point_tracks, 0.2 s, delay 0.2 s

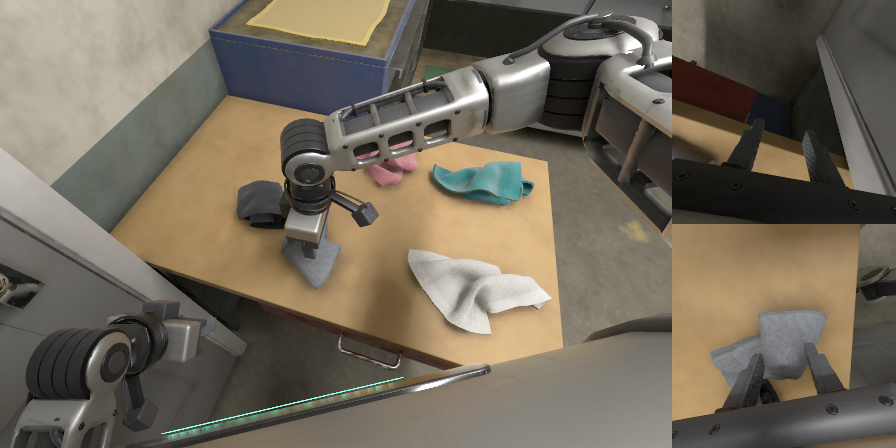R -39 26 529, -2 52 85, -21 83 -52, 48. L -236 164 494, 4 15 99, -100 -8 5, 46. Base. Head -12 57. Camera 1338, 0 -54 -84
0: (309.9, 196.9, 0.427)
1: (317.8, 221.5, 0.547)
2: (308.3, 254.4, 0.512)
10: (143.6, 339.3, 0.375)
11: (172.8, 320.5, 0.495)
12: (211.8, 324.3, 0.492)
base: (0.000, 0.000, 0.000)
head: (-0.201, 1.001)

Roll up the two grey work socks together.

0: (300.2, 229.7, 0.407)
1: (318.6, 227.7, 0.531)
2: (307.0, 267.6, 0.513)
10: (143.7, 339.5, 0.375)
11: (172.9, 320.6, 0.496)
12: (211.8, 324.4, 0.492)
head: (-0.199, 1.001)
